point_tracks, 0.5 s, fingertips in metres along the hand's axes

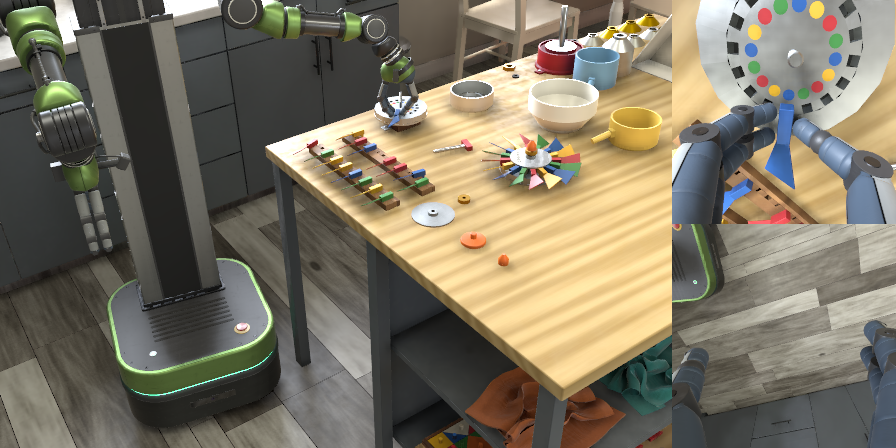R -435 -2 1401, 6 82 57, 35 52 -78, 126, tips 0 -75 146, 12 74 147, -12 74 147. L 166 -309 2101, 3 82 57, 98 10 -19, 14, tips 0 16 145, 12 -14 147, -12 -14 147. Base. Camera 1810, -6 -82 -56
0: (78.6, 164.6, 1.333)
1: (90.5, 202.0, 1.459)
2: (99.3, 243.6, 1.344)
3 thumb: (0.000, -0.075, 0.146)
4 index: (0.012, 0.074, 0.147)
5 middle: (-0.012, 0.074, 0.147)
10: (397.0, 67.8, 2.032)
11: (402.3, 109.6, 2.098)
12: (390.0, 108.6, 2.104)
13 thumb: (0.000, 0.016, 0.145)
14 index: (0.012, -0.014, 0.147)
15 middle: (-0.012, -0.014, 0.147)
base: (0.000, 0.000, 0.000)

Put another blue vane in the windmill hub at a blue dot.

0: (78.4, 164.6, 1.334)
1: (90.4, 202.1, 1.459)
2: (99.1, 243.6, 1.344)
10: (391.4, 64.1, 1.989)
11: (398.0, 107.2, 2.053)
12: (383.6, 105.4, 2.064)
13 thumb: (0.000, 0.019, 0.145)
14 index: (0.012, -0.017, 0.147)
15 middle: (-0.012, -0.017, 0.147)
